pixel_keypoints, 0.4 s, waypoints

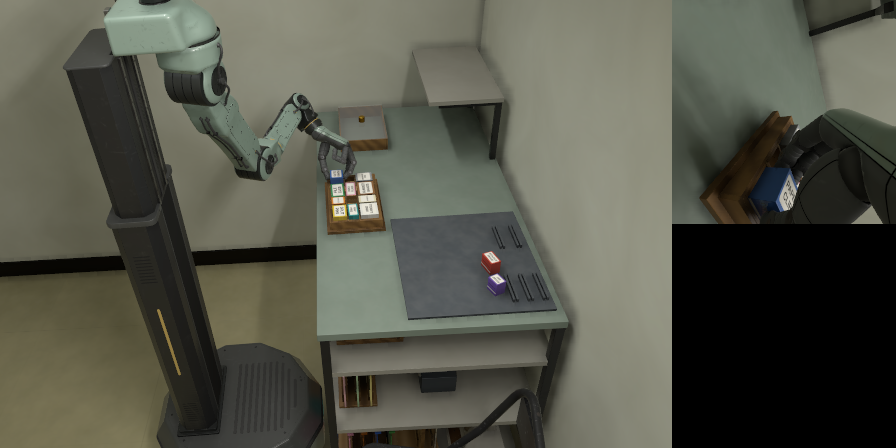R 4 -167 2033, 6 100 2, 100 -6 8, 39, tips 20 25 149, 30 84 150, 9 83 150, -14 52 67. Base. Camera 1178, -5 -79 -61

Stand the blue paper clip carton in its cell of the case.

R498372499493426500507425500t500504500i500498500m499498499r500500500 B500500500
